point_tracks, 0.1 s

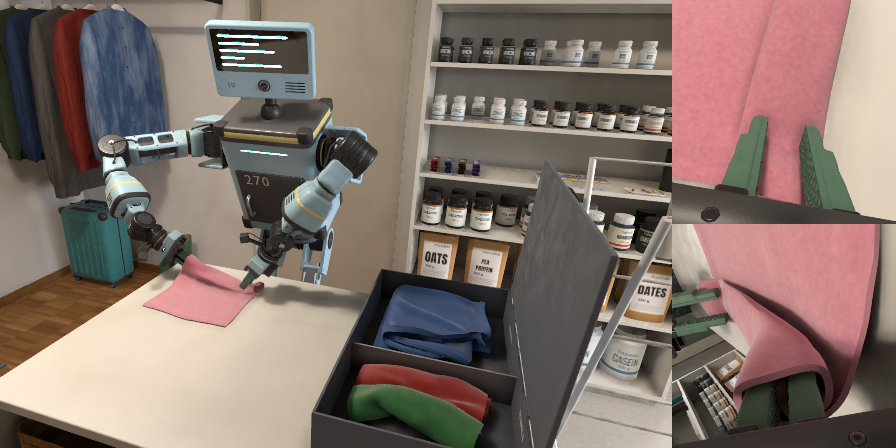R -443 137 1380, 78 63 7, -59 69 42, 8. L -271 177 1334, -57 69 45, 32 -32 89, 26. Base. Camera 1467, 4 -94 -35
0: (163.3, 242.8, 1.371)
1: (196.0, 263.7, 1.374)
2: (192.0, 269.4, 1.386)
10: (265.5, 255.4, 1.280)
11: (249.6, 278.0, 1.355)
12: (242.1, 284.6, 1.314)
base: (0.000, 0.000, 0.000)

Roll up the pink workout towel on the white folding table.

0: (159.9, 240.9, 1.371)
1: (192.8, 261.7, 1.374)
2: (188.6, 267.7, 1.386)
10: (265.6, 255.5, 1.280)
11: (249.7, 278.2, 1.355)
12: (242.1, 284.8, 1.314)
